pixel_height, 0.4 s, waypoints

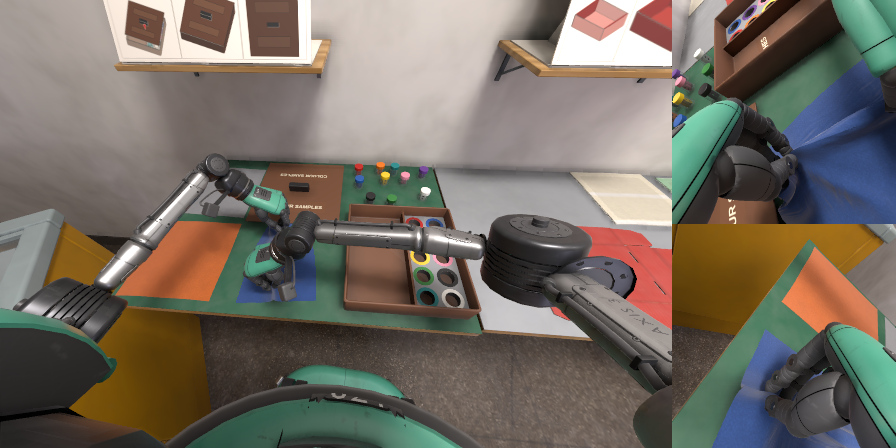R -169 517 228, -1 100 0, -100 -1 2, 0, tips 17 35 124, 24 49 125, 5 49 126, -13 47 122, -28 49 109. L -170 499 387, 1 100 0, -100 1 0, 0, tips 20 -51 120, 19 -61 125, 5 -38 120, -12 -48 122, -27 -51 109. Base. Head 8 46. Camera 560, -1 78 62, 100 1 0

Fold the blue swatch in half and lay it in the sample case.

R266277076500500500500t500519493i496489496m500493496r500500500l500500500 L277220089500502500500t501474482i500522491m500502498r500500500l499499500 B500500500 E500500
